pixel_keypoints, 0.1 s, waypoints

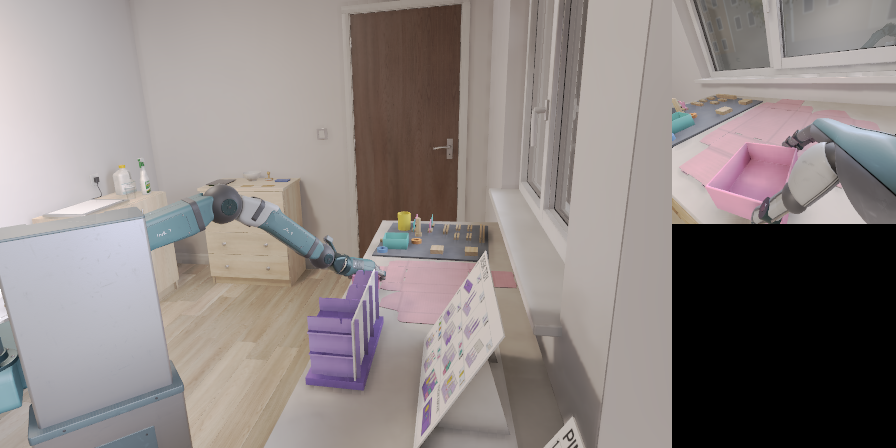R 98 172 1550, 14 46 88, 99 -4 -13, 86, tips 15 -3 125, 21 99 126, 4 98 125. Base. Camera 669, -5 -96 -28

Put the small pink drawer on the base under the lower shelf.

R524552497513574496541574498t501514502i500493502m500491500 B500500500
